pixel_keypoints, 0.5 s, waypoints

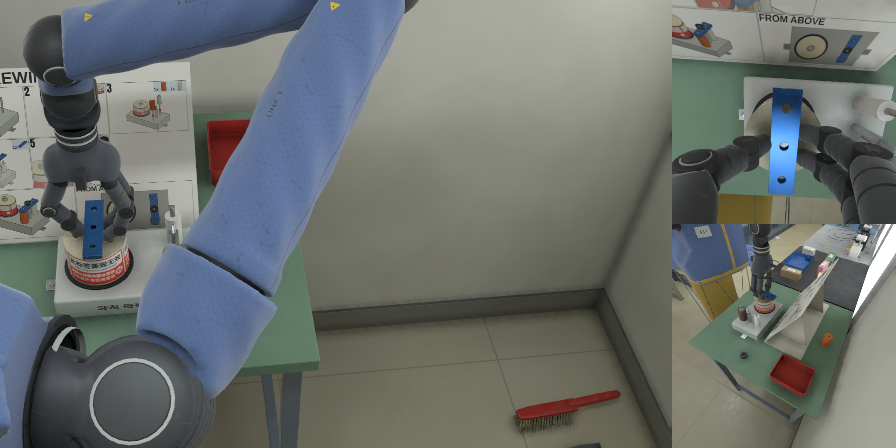R -386 2 1453, -6 70 71, 99 -6 15, 25, tips 0 -24 176, 15 24 178, -15 24 178. Camera 1203, 7 -70 -71

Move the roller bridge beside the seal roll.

R248416500237502499279498501t500489500i500510500m500510500
